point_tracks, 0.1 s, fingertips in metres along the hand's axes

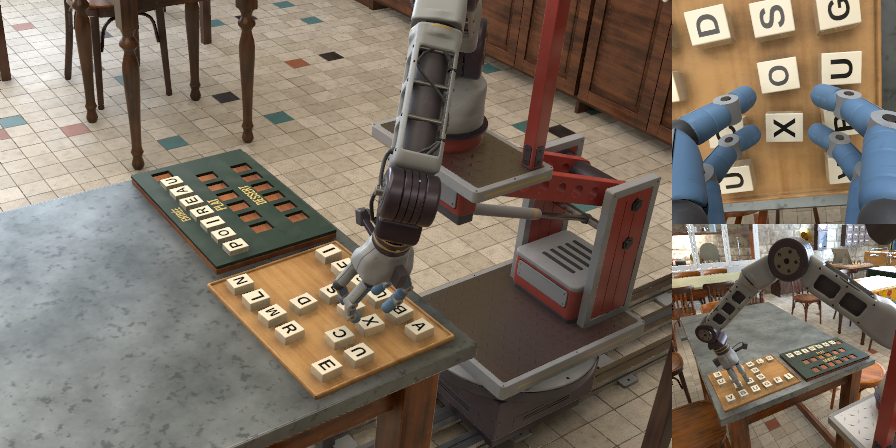R 49 124 1502, -21 65 73, 86 -22 45, 42, tips 18 -29 146, 18 29 146, -18 29 147, -18 -29 147. Base. Camera 936, 4 -85 -52
0: (384.5, 253.9, 1.414)
1: (349.1, 305.6, 1.488)
2: (381.9, 295.4, 1.516)
3 thumb: (0.018, -0.029, 0.146)
4 index: (0.018, 0.029, 0.146)
5 middle: (-0.018, 0.029, 0.147)
6 ring: (-0.018, -0.029, 0.147)
base: (0.000, 0.000, 0.000)

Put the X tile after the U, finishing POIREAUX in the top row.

0: (384.1, 259.7, 1.420)
1: (348.7, 310.9, 1.494)
2: (381.6, 300.7, 1.522)
5 middle: (-0.018, 0.028, 0.146)
